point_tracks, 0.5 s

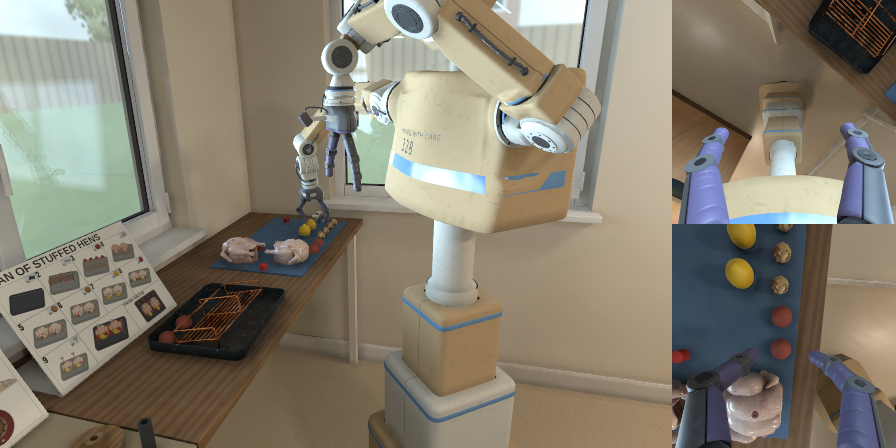R -82 -16 1716, 8 84 53, 97 5 -24, 58, tips 0 -38 146, 0 37 147. L 14 -98 940, 3 95 32, -38 -28 88, 126, tips 0 75 146, 0 -74 147. Base. Camera 659, -3 -95 -32
0: (310.0, 191.2, 1.651)
1: (303.8, 218.3, 1.725)
2: (323.4, 219.3, 1.706)
3: (0.000, -0.038, 0.146)
4: (0.000, 0.037, 0.147)
10: (340.0, 117.8, 0.902)
11: (328.6, 170.1, 1.004)
12: (356.2, 183.5, 0.876)
13: (0.000, 0.075, 0.146)
14: (0.000, -0.074, 0.147)
base: (0.000, 0.000, 0.000)

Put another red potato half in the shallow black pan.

0: (308.3, 213.8, 1.667)
1: (302.2, 239.9, 1.739)
2: (321.7, 241.0, 1.722)
3: (0.000, -0.037, 0.146)
10: (339.9, 117.9, 0.903)
11: (328.5, 170.2, 1.005)
12: (356.1, 183.5, 0.876)
